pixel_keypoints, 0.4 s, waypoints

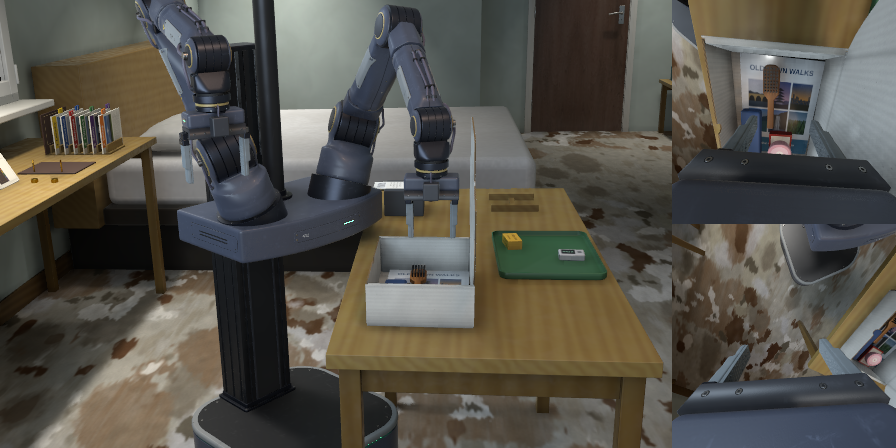R -227 -98 1527, 3 96 29, 90 -16 41, 100. L 199 15 1653, 4 96 29, 99 1 -15, 75. Base. Camera 643, -4 -95 -30

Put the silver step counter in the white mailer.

R377330500352429500411416500 L597402583618480582575479582 B500500500
